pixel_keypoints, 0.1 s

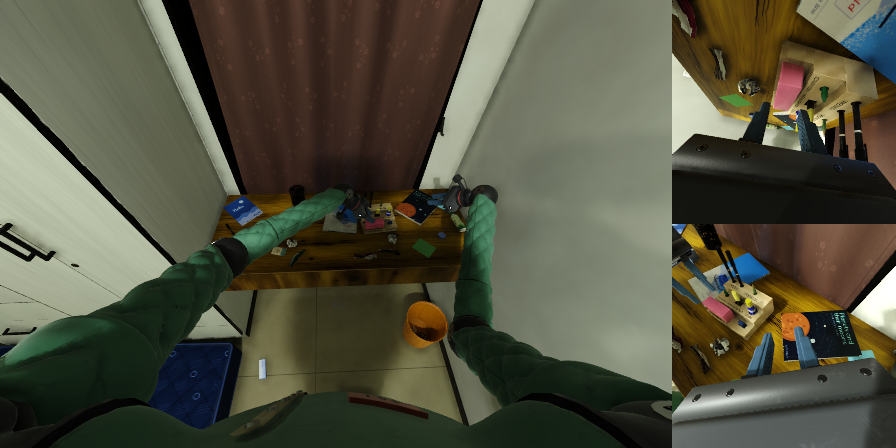R 421 -106 1049, -55 -4 84, 61 -70 37, 29. L 158 -32 1097, 64 42 64, -15 -75 65, 38. Base. Camera 911, 0 -65 -76

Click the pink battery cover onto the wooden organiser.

R622460500 L512459466527472469530486468
